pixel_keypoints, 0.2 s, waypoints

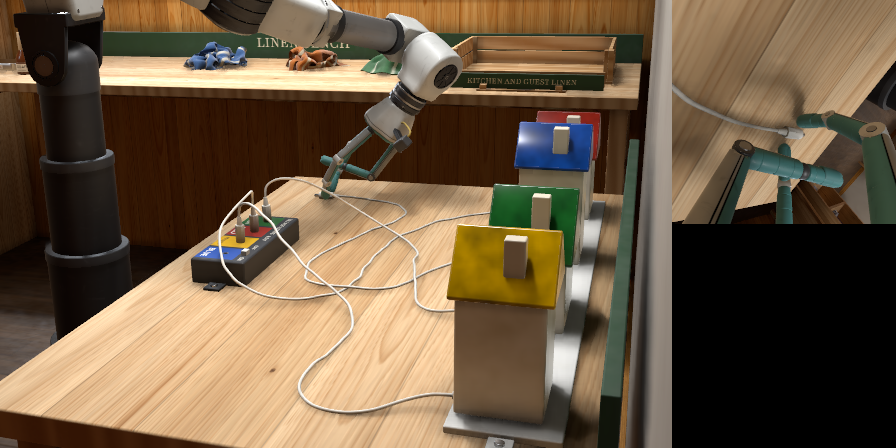R -1 -53 1615, -56 73 38, -79 -61 1, 52, tips 0 53 154, 19 11 199, -19 11 199. Base. Camera 446, -3 -95 -30

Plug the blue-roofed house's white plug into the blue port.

R537381501514476501482439501t500500500i499500500m500500500
